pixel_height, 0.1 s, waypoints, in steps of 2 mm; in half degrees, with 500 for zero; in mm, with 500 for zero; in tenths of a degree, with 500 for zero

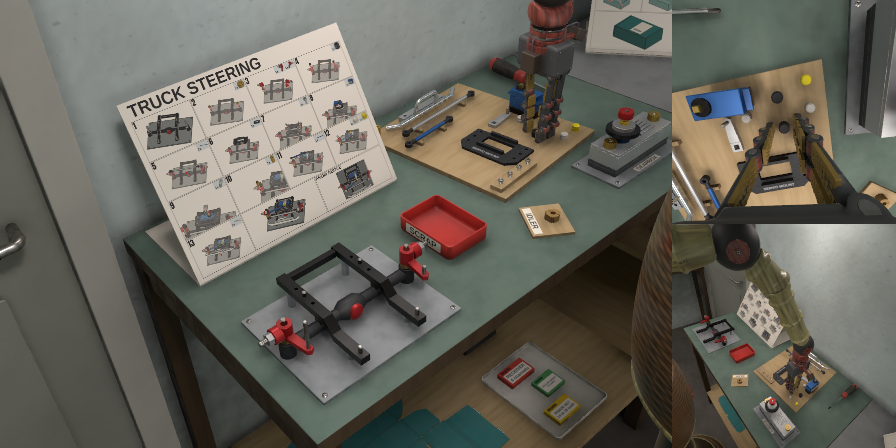R 339 710 1197, 0 100 -1, 58 -1 -82, 30. Base. Camera 1621, -4 61 79, 100 7 0

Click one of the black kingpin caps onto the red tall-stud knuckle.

R536125456500500500470 B501500500
